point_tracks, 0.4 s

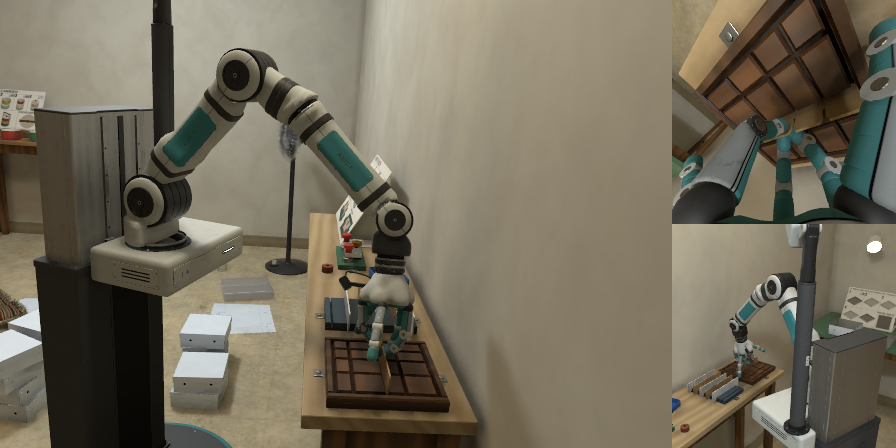R 90 243 1005, -9 100 -1, 99 9 6, 2, tips 0 -7 146, 112 -36 129, 6 8 145, -6 8 145, -112 -36 129. Base. Camera 551, 7 -96 -27
0: (386.9, 287.1, 1.006)
1: (376.0, 348.6, 1.004)
2: (387.4, 349.5, 1.006)
3: (0.000, -0.007, 0.146)
4: (0.112, -0.036, 0.129)
5: (0.006, 0.008, 0.145)
6: (-0.006, 0.008, 0.145)
7: (-0.112, -0.036, 0.129)
base: (0.000, 0.000, 0.000)

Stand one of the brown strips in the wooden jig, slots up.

0: (386.9, 287.4, 1.006)
1: (374.4, 348.9, 1.004)
2: (388.8, 349.9, 1.006)
3: (0.000, -0.011, 0.146)
5: (0.008, 0.010, 0.145)
6: (-0.008, 0.010, 0.145)
